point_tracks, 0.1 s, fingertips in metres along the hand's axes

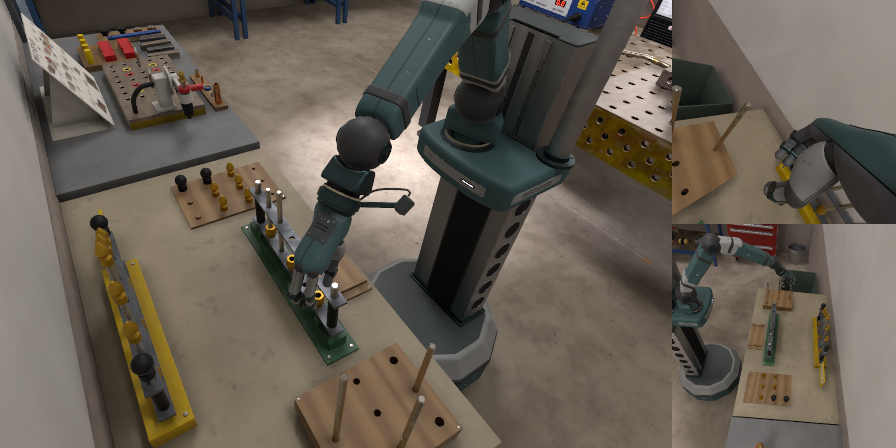R -28 103 674, -6 73 68, -58 53 -62, 33, tips 15 23 124, 24 70 125, 6 70 125. Base. Camera 837, 5 -72 -69
0: (320.0, 234.6, 0.592)
1: (326.9, 278.8, 0.690)
2: (306.4, 299.7, 0.658)
3 thumb: (0.015, 0.023, 0.124)
4 index: (0.024, 0.070, 0.125)
5 middle: (0.006, 0.070, 0.125)
base: (0.000, 0.000, 0.000)

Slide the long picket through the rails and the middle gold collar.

0: (332.7, 262.4, 0.548)
1: (338.0, 304.4, 0.647)
2: (318.3, 329.6, 0.613)
4 index: (0.023, 0.071, 0.125)
